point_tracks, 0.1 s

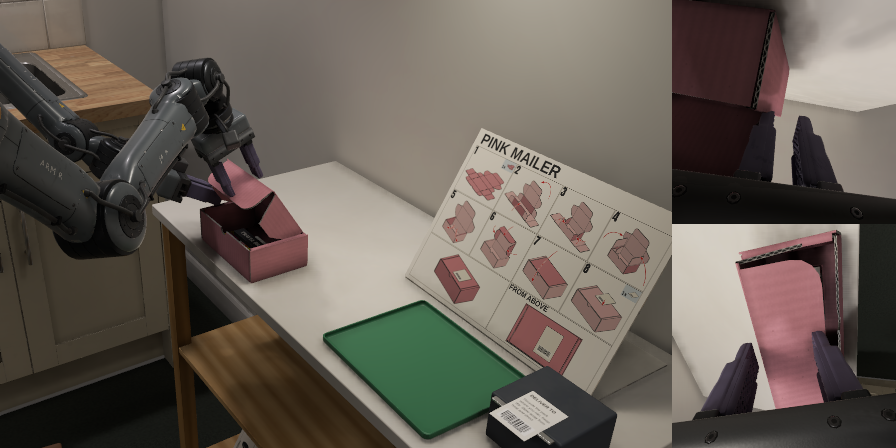R -170 -81 1383, 27 74 62, -77 56 -32, 52. L -241 -58 1513, 80 28 53, -40 -41 82, 20. Base. Camera 726, 3 -89 -46
0: (216.1, 124.1, 1.309)
1: (256.6, 167.6, 1.395)
2: (224.5, 189.1, 1.372)
10: (156.6, 174.7, 1.449)
11: (210.2, 189.7, 1.529)
12: (215.6, 197.3, 1.496)
base: (0.000, 0.000, 0.000)

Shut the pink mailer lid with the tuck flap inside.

0: (218.8, 131.1, 1.316)
1: (257.3, 175.1, 1.401)
2: (228.8, 194.2, 1.380)
10: (154.7, 182.2, 1.452)
11: (207.2, 198.5, 1.533)
12: (212.5, 206.7, 1.500)
